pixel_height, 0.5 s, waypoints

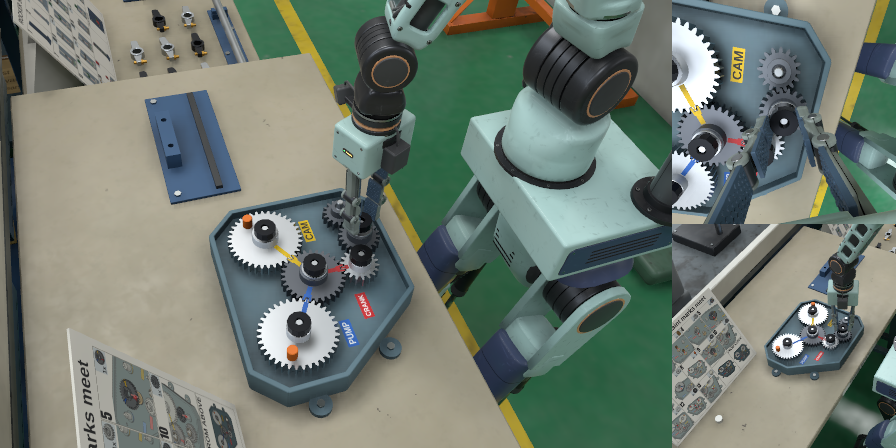R 90 727 653, 0 100 0, 71 -1 70, 31. Base. Camera 828, 5 75 65, 100 -7 0

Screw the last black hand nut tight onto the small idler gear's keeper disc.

R361212101500500500515
